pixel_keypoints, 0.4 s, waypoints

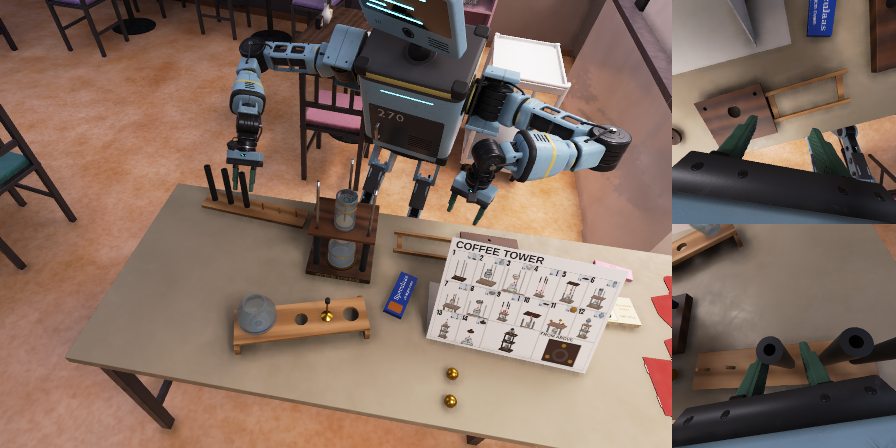R -310 -122 1287, -11 98 15, -99 -12 5, 42. L 375 -30 1133, -6 68 73, -78 -49 39, 72. Base. Camera 993, 5 -67 -74

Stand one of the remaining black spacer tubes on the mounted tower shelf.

R410390500412445501403444499 L639438500
